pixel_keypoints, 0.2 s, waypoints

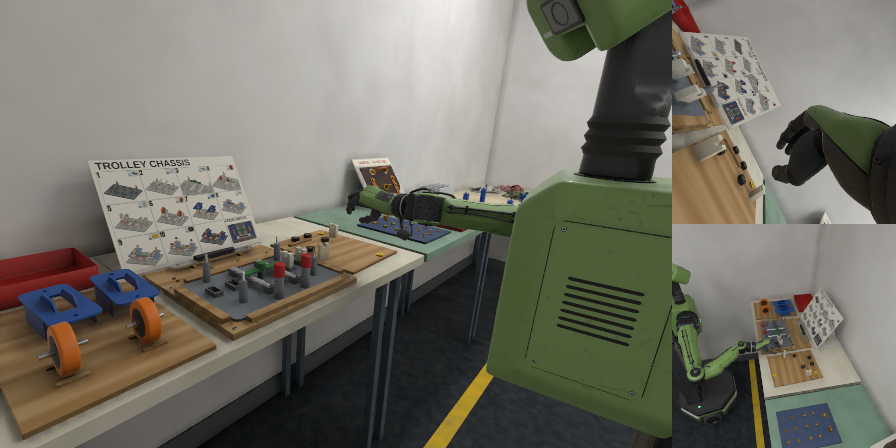R 60 -27 1031, -40 37 84, -72 -69 -4, 25, tips 15 27 124, 24 67 126, 6 67 125, -10 40 66. Base. Camera 383, 6 -96 -26

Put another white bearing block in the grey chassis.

R539455503525493501512471505t500499500i500501500m500501500r500500500 B500500500
